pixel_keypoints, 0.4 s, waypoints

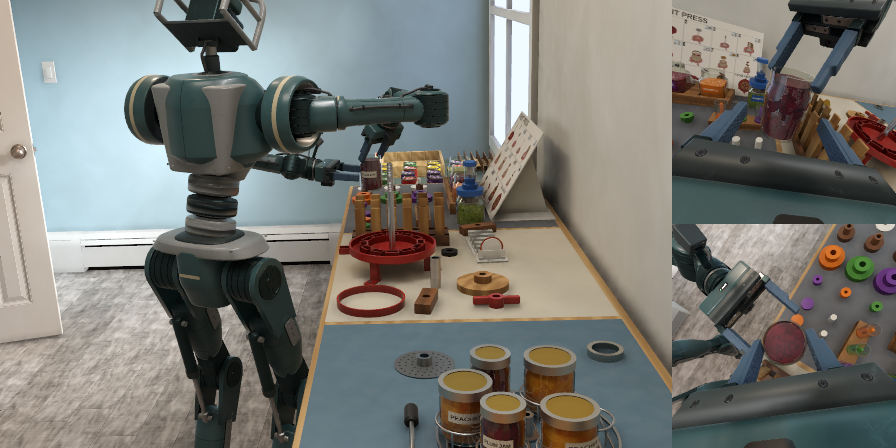R 103 -198 2346, -31 68 66, 79 -21 58, 59. L 68 -149 2374, 97 11 -23, -25 28 -93, 98. Base. Camera 699, -5 -96 -28

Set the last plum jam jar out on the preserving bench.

R534354505512404506529398503 L483418500
